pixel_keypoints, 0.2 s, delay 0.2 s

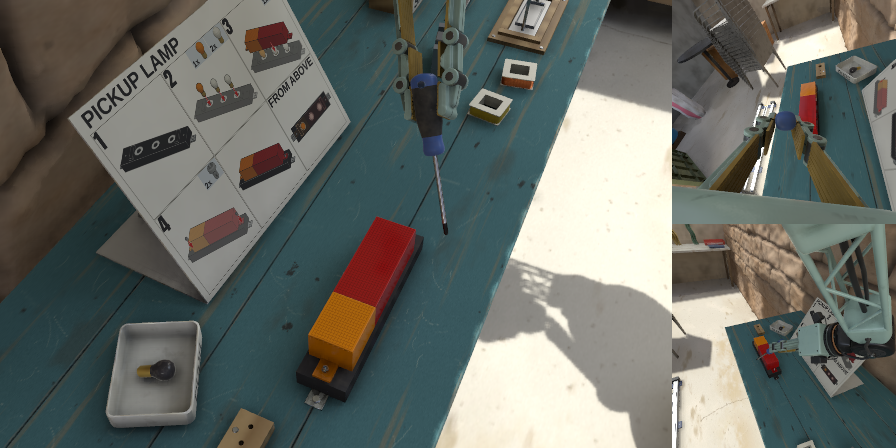R 118 -154 909, 0 100 -8, -83 5 56, 32. Camera 801, 0 -67 -75

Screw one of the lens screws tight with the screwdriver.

R580156444604304487570308463
